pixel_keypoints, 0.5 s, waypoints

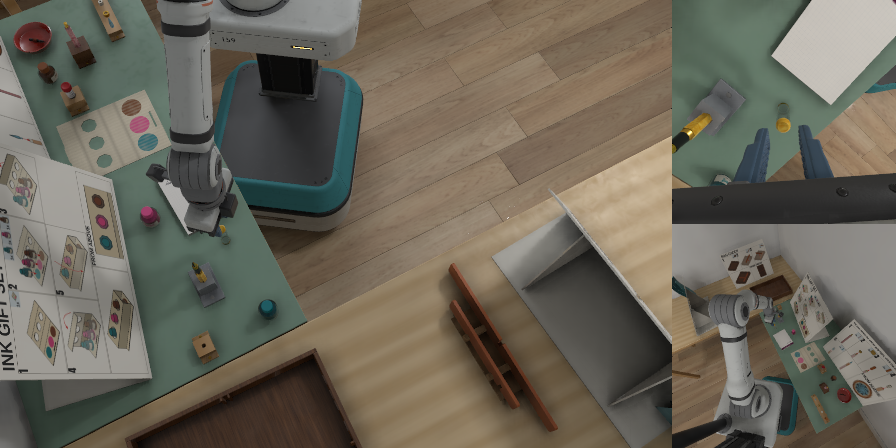R -216 -4 1204, 0 38 92, 25 -90 37, 28. Base. Camera 1206, 0 -38 -92

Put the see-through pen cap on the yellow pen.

R375472538389527535384493534 B500500500
